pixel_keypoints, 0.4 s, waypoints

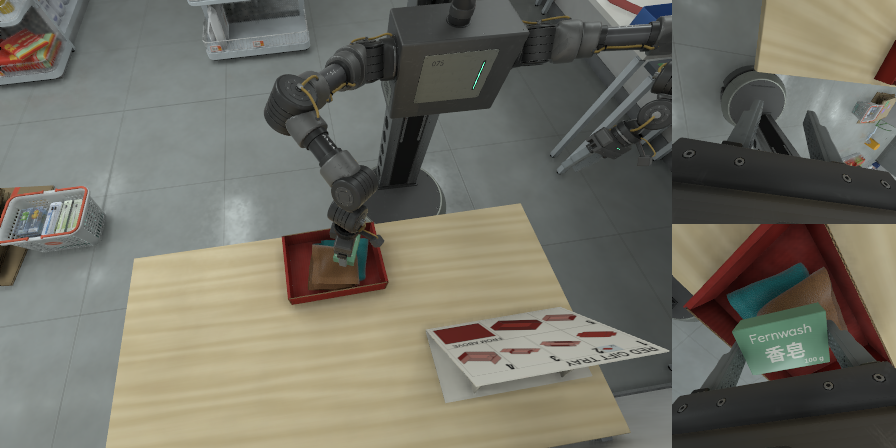R 33 69 930, 3 45 89, -26 86 -43, 90. L 699 -172 939, -45 47 76, -88 -9 -46, 50. Base. Camera 995, -2 -45 -89

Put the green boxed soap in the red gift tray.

R461514526466516522469562525 L780371500 B500500500
